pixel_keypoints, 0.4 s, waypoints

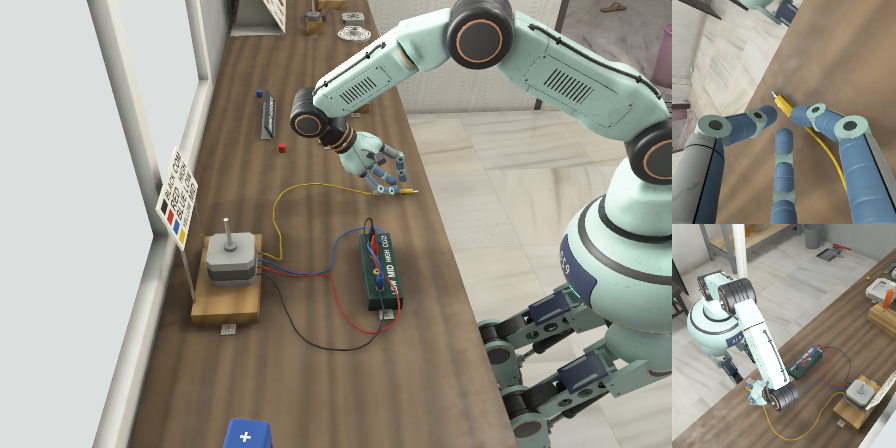R 128 -92 1183, 71 49 50, -70 59 41, 16, tips 0 -16 147, 13 8 146, -13 8 147. Base. Camera 723, 0 -77 -64

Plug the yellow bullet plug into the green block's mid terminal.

R522406516568439512554457515t500500500i500500500m500500500 B500500500
